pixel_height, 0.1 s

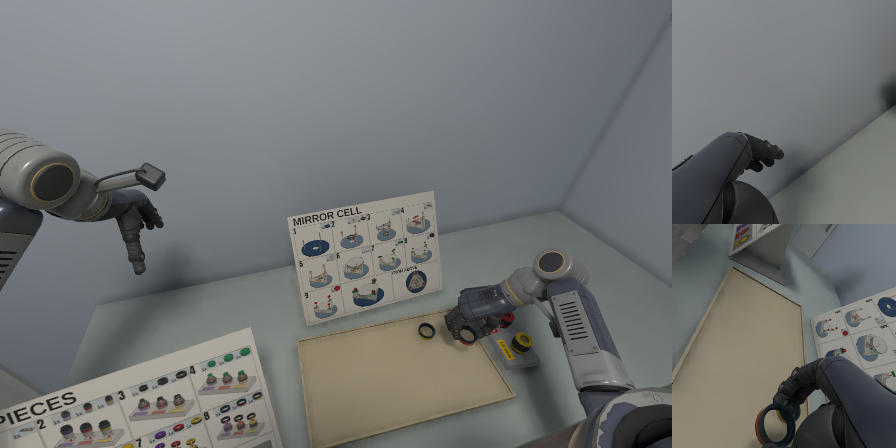R 301 616 366, 0 100 -1, -99 0 11, 35, tips 15 21 125, 24 71 125, 6 71 125, -10 42 56, -22 41 51. L -332 353 382, 0 100 0, 24 0 -97, 96, tips 15 12 123, 21 -106 124, 4 -106 125, -13 -107 122, -28 -104 102. Base. Camera 717, 0 63 78, 100 0 0

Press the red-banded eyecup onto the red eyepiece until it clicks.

R482323102501508500486t501515496i499491498m500493498r500500500l500500500 L147242364500500500500 B500500500
